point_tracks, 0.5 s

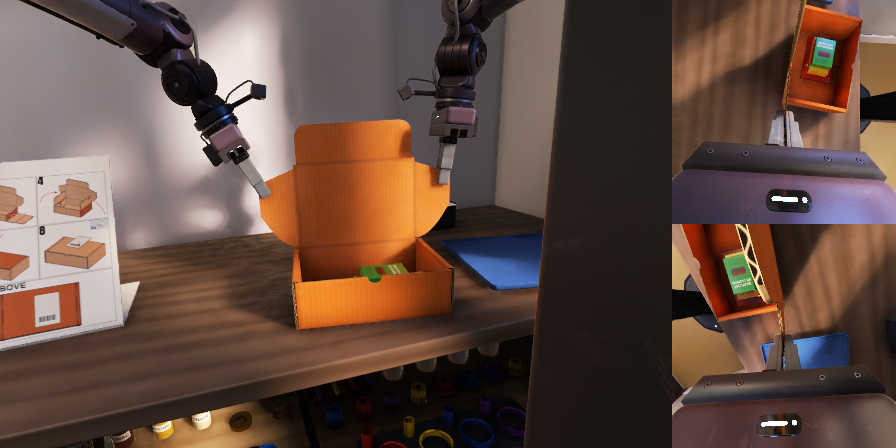R 197 -86 676, -8 97 24, 1 -24 97, 2. L -129 -59 649, 50 81 30, 21 22 -95, 2. Base. Camera 293, -5 -97 -26
0: (451.6, 108.9, 0.648)
1: (442.9, 177.1, 0.665)
2: (439.6, 175.8, 0.687)
10: (222.0, 129.7, 0.613)
11: (262.3, 190.4, 0.639)
12: (262.1, 188.8, 0.659)
base: (0.000, 0.000, 0.000)

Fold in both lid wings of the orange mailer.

0: (453.5, 107.8, 0.623)
1: (441.6, 178.2, 0.648)
2: (442.6, 176.7, 0.666)
10: (223.3, 129.0, 0.574)
11: (266.4, 191.5, 0.620)
12: (262.1, 190.3, 0.637)
